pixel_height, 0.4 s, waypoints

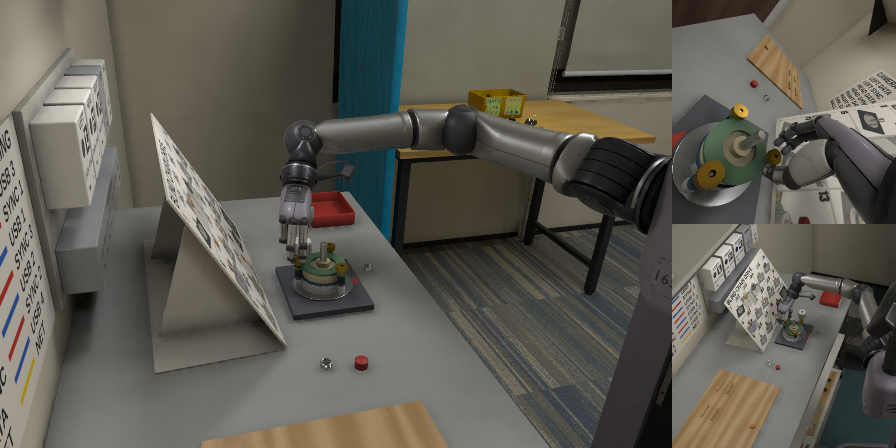R -46 465 845, -1 99 -11, -10 -11 -99, 25, tips 14 21 105, 21 59 105, 4 58 105, -8 35 49. Base. Camera 546, 2 43 90, 100 -4 0

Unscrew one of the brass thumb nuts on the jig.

R299251084499601501502t499498500i499501500m501502500r500499506 B500500500
